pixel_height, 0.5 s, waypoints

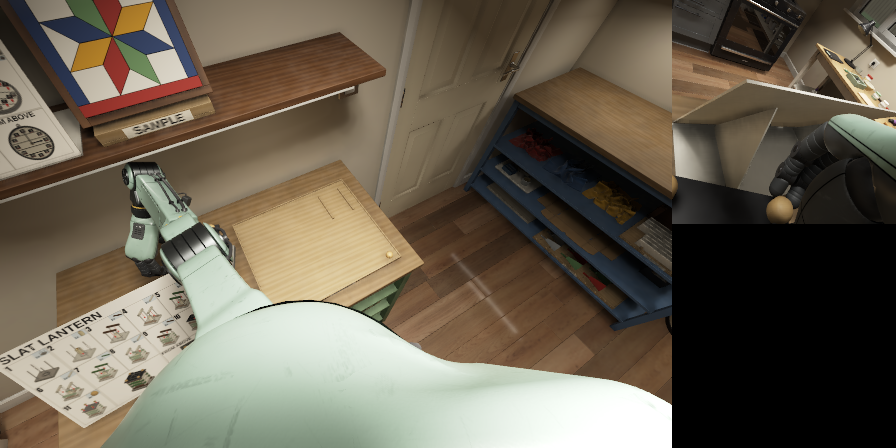R -490 746 361, 0 100 0, -24 0 -97, 25, tips 19 34 149, 30 78 150, 8 78 150, -13 48 80. Base. Camera 936, 0 83 55, 100 0 0

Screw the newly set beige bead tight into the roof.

R167262189500505500491t500505500i500496500m500496500r500500500 B500500500
